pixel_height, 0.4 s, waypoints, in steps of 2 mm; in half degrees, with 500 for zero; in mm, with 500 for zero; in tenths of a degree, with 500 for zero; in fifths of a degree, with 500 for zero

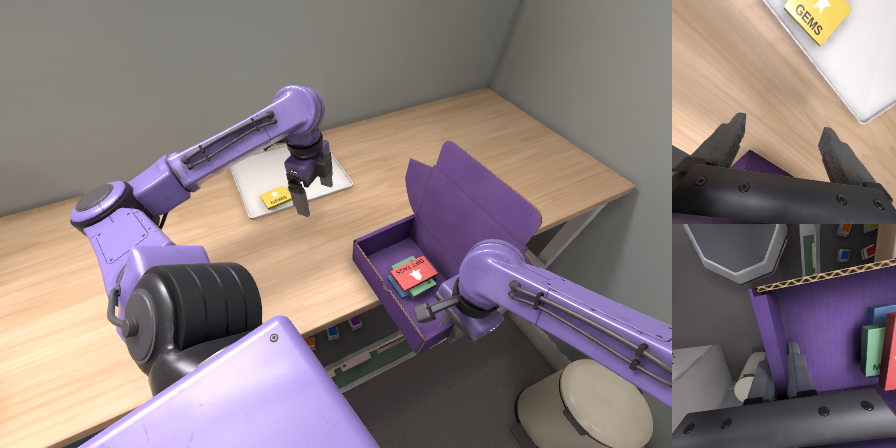R 215 593 234, 0 100 0, -47 0 88, 13. L -46 513 508, 9 100 0, 49 -4 87, 89. Base. Head 53 50. Camera 1477, 0 77 64, 100 0 0

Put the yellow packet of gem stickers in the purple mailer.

R450329442500500500487 L272177469502561510500 B500500500
